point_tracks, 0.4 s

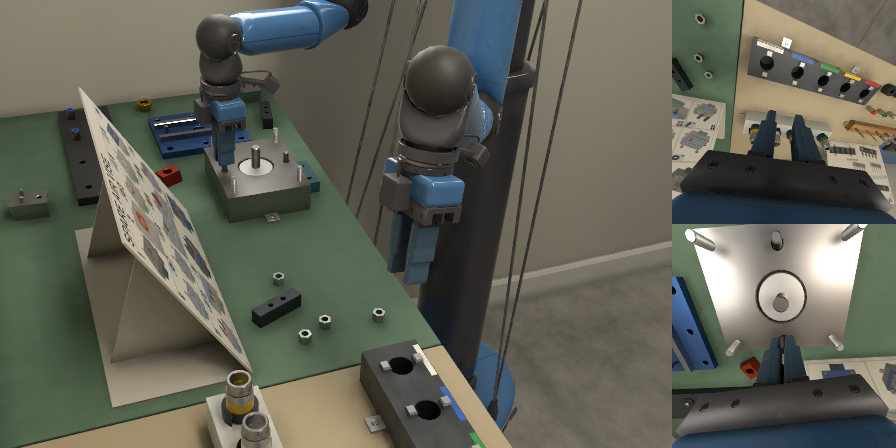R -199 -121 1490, -4 81 58, 47 53 -71, 9. L 85 51 988, -13 93 35, 49 36 -79, 24. Base. Camera 1711, 4 -82 -58
0: (220.6, 93.8, 1.421)
1: (220.3, 151.1, 1.500)
2: (226.3, 158.6, 1.480)
10: (423.4, 169.7, 0.946)
11: (417.3, 274.2, 0.970)
12: (396.5, 259.0, 1.005)
base: (0.000, 0.000, 0.000)

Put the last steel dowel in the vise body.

0: (221.0, 99.2, 1.427)
1: (221.4, 157.1, 1.503)
2: (225.6, 162.4, 1.489)
10: (423.2, 169.9, 0.946)
11: (417.2, 274.4, 0.971)
12: (396.4, 259.2, 1.005)
